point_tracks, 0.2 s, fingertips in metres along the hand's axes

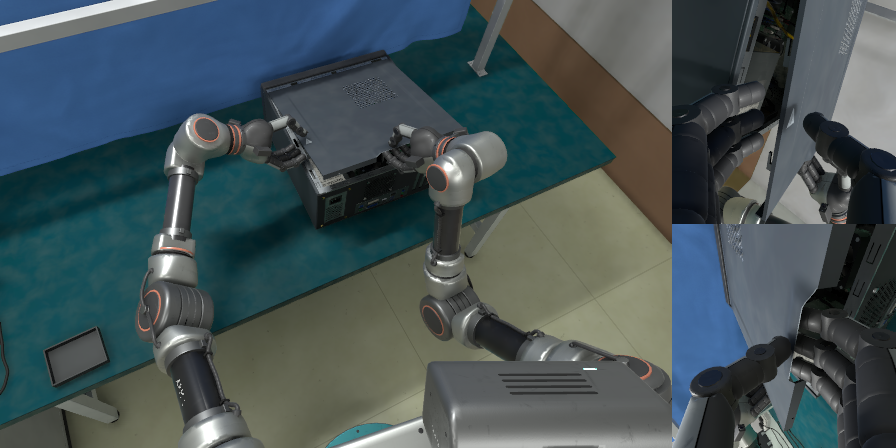R 127 -172 1004, -53 -23 81, 36 81 46, 0, tips 0 -3 142, 23 17 145, 0 13 147, -23 11 146. L -86 -182 1038, 75 -8 65, 34 -80 -49, 30, tips 0 25 145, 23 -23 147, 0 -23 147, -23 -23 147. Base. Camera 1786, 5 -49 -87
0: (432.3, 149.3, 0.906)
1: (392.1, 139.4, 1.000)
2: (394.8, 147.6, 1.009)
3 thumb: (0.000, -0.003, 0.142)
4 index: (0.023, 0.017, 0.145)
5 middle: (0.000, 0.013, 0.147)
6 ring: (-0.023, 0.011, 0.146)
10: (249.7, 139.6, 0.959)
11: (299.9, 131.5, 1.026)
12: (293.1, 151.5, 1.050)
13 thumb: (0.000, 0.025, 0.145)
14 index: (0.023, -0.023, 0.147)
15 middle: (0.000, -0.023, 0.147)
16 ring: (-0.023, -0.023, 0.147)
base: (0.000, 0.000, 0.000)

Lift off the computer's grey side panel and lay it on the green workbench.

0: (432.6, 149.2, 0.905)
1: (392.3, 139.2, 0.998)
2: (395.0, 147.4, 1.008)
3 thumb: (0.000, 0.017, 0.128)
4 index: (0.023, 0.005, 0.141)
5 middle: (0.000, -0.004, 0.140)
6 ring: (-0.023, -0.004, 0.140)
10: (256.2, 136.5, 0.965)
11: (305.0, 130.3, 1.033)
12: (299.3, 146.9, 1.054)
13 thumb: (0.000, 0.021, 0.145)
14 index: (0.023, -0.018, 0.147)
15 middle: (0.000, -0.018, 0.147)
16 ring: (-0.023, -0.018, 0.147)
